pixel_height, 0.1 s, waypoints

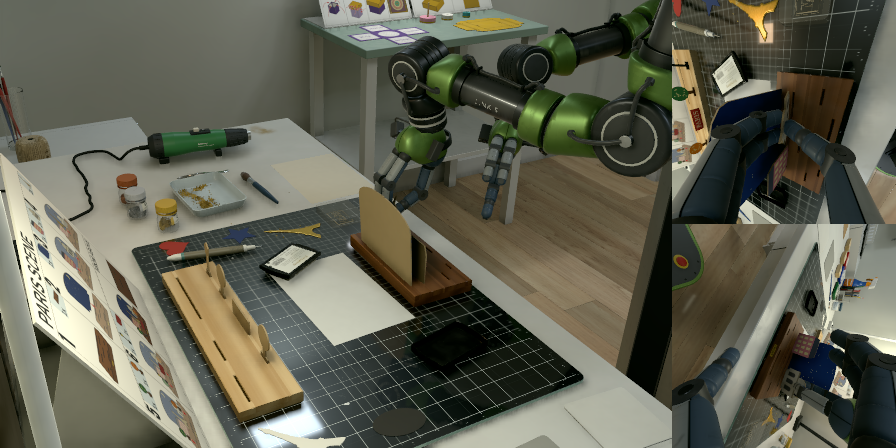R 264 534 1103, -31 55 -78, -8 -83 -55, 100, tips 0 -59 146, 12 58 147, -12 58 147. L 95 542 1066, -41 89 -20, 81 45 38, 0, tips 0 7 146, 12 -9 146, -12 -7 147. Base. Camera 634, 0 47 88, 100 0 0

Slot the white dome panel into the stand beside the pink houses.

R490192101500500500501t500500500i500500500m500500500 L392208088498505499500t500494497i500505498m500505497 B500500500
